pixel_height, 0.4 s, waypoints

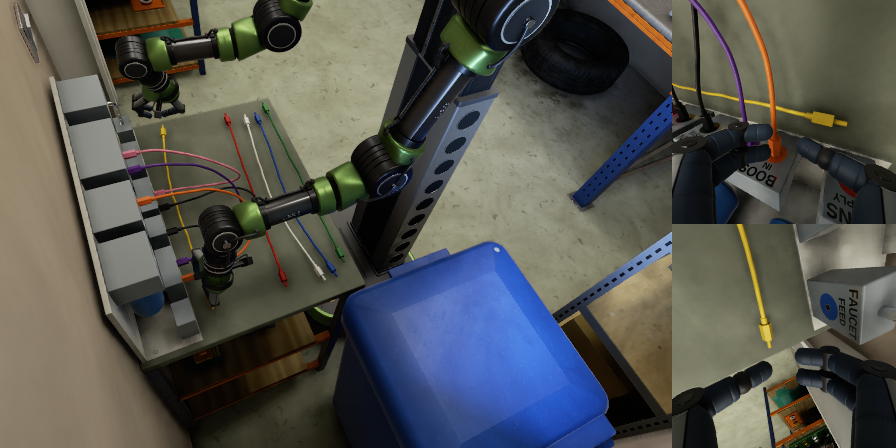R -366 1012 951, -30 94 15, -94 -26 -20, 22, tips 0 -20 130, 12 19 131, -12 19 131. L -170 1022 469, -35 89 28, 31 40 -87, 23, tips 0 21 130, 12 -19 131, -12 -19 131. Base. Camera 1084, 12 84 53, 99 -14 0

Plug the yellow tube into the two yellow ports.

R156114072500499500501t500500500i500500500m500500500 L197287020500500500501t500499500i500501500m500500500 B500500500
